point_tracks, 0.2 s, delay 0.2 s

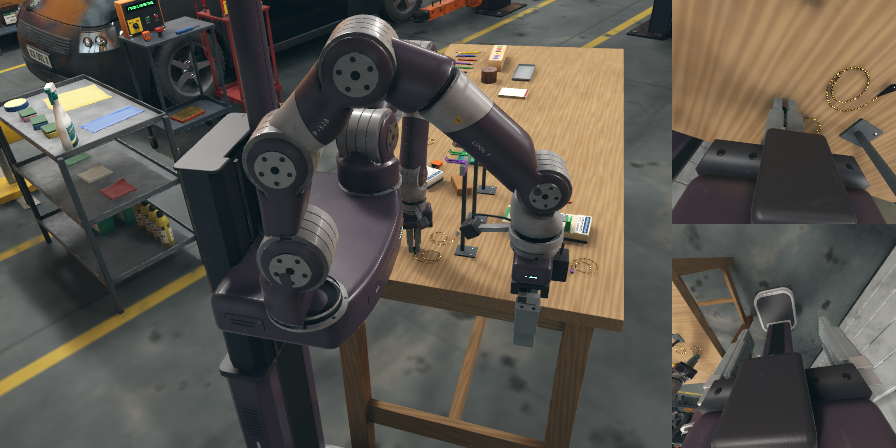R 279 130 876, 9 82 56, -31 56 -77, 94. L 208 59 1595, 10 82 56, 100 -8 -6, 7. Base. Camera 978, -9 -82 -56
0: (533.0, 246.5, 0.808)
1: (527.4, 286.9, 0.920)
2: (522.6, 339.4, 0.832)
10: (411.8, 207.6, 1.528)
11: (418.0, 244.7, 1.595)
12: (407.8, 245.4, 1.596)
base: (0.000, 0.000, 0.000)

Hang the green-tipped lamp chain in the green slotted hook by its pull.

0: (533.1, 246.1, 0.808)
1: (527.5, 286.5, 0.920)
2: (522.7, 339.0, 0.832)
10: (407.1, 197.0, 1.514)
11: (413.0, 234.9, 1.581)
12: (403.8, 235.5, 1.583)
